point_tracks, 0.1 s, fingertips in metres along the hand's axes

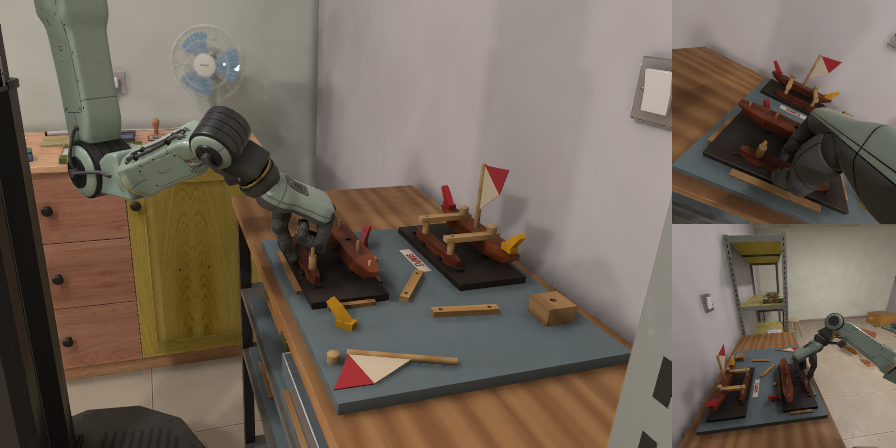R -54 49 979, -3 84 54, 98 -9 18, 4, tips 20 39 149, 22 71 151, 8 54 76, -13 52 68. Camera 1293, 3 -93 -36
0: (303.0, 190.5, 0.914)
1: (296.1, 252.4, 0.977)
2: (310.2, 251.1, 0.982)
3 thumb: (0.020, 0.039, 0.149)
4 index: (0.022, 0.071, 0.151)
5 middle: (0.008, 0.054, 0.076)
6 ring: (-0.013, 0.052, 0.068)

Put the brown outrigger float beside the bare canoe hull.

0: (303.1, 191.2, 0.915)
1: (295.8, 253.0, 0.977)
2: (310.4, 251.6, 0.982)
4 index: (0.022, 0.072, 0.151)
6 ring: (-0.013, 0.052, 0.067)
